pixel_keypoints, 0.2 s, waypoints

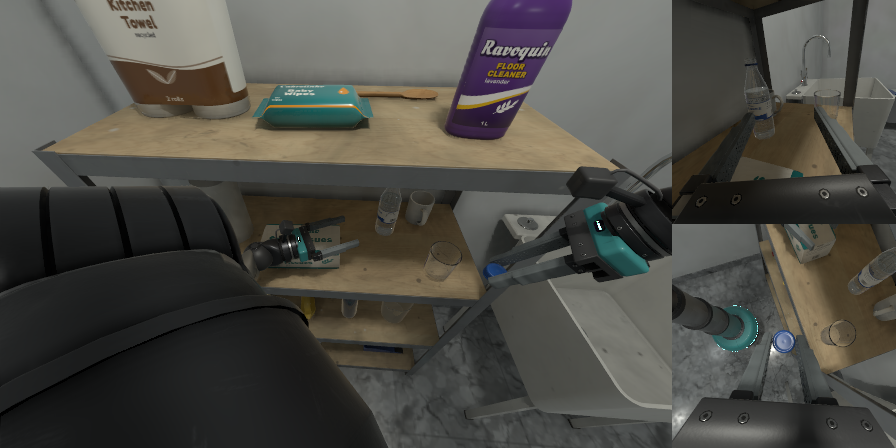R 253 73 354, -42 45 79, 46 -64 62, 31. L 29 19 601, 93 -25 26, 36 68 -64, 80. Head 49 46. Camera 1479, 0 -69 -72

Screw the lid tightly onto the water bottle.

R834492391706573413701537412 L482516521532511547512477536
